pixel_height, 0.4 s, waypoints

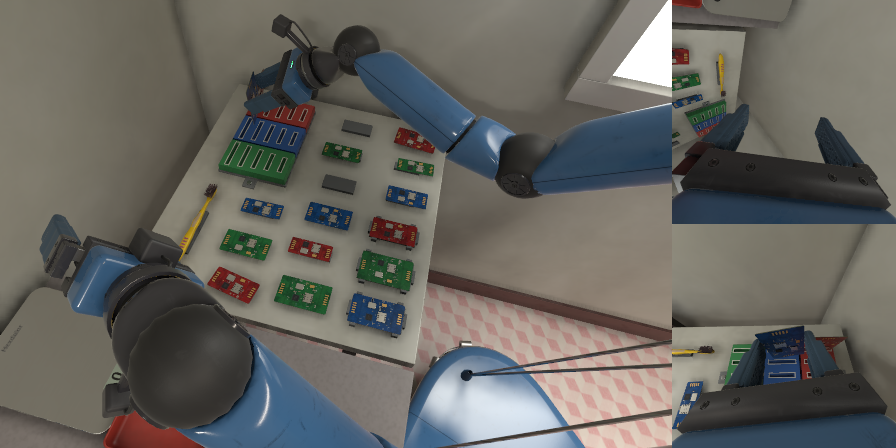R -117 537 637, -78 59 20, 15 -13 98, 55. L -210 387 211, -60 48 64, -68 -73 -9, 94. Base. Camera 653, 5 84 54, 100 -6 0

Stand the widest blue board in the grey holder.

R246098100487511506492 L110247267 B500500500
